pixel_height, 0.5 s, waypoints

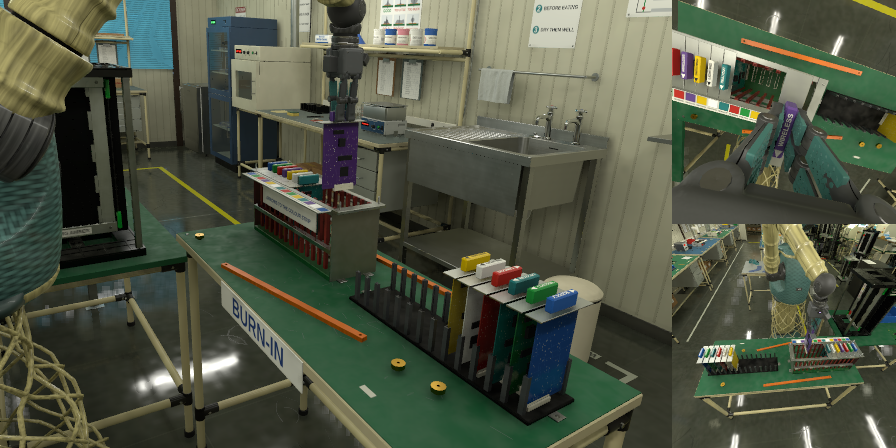R 21 146 1270, 0 100 0, 54 0 -84, 12. Base. Camera 538, 1 32 95, 100 -4 0

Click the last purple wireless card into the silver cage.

R339164266500500500488
